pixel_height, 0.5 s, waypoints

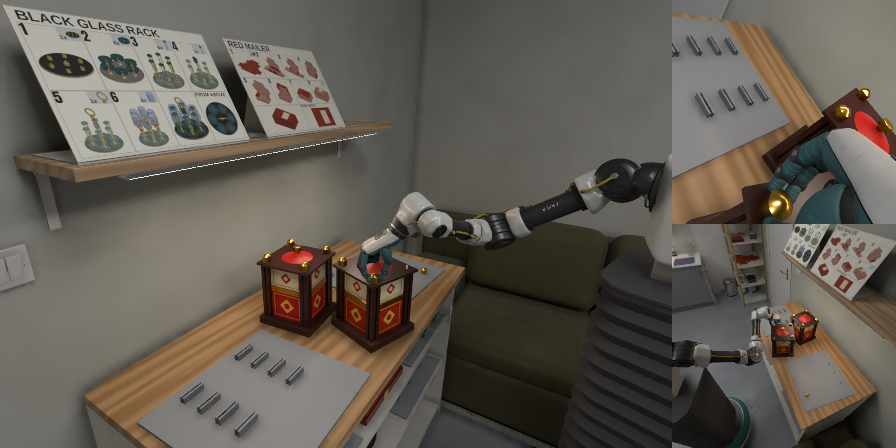R 110 486 951, 0 100 0, -100 0 5, 17, tips 15 31 124, 24 64 125, 6 62 125, -10 40 64, -21 39 57. Base. Camera 724, 0 33 94, 100 0 0

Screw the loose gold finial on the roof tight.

R374275238500590500485t504526489i497485495m500487494r500500494l500501496 B500500500
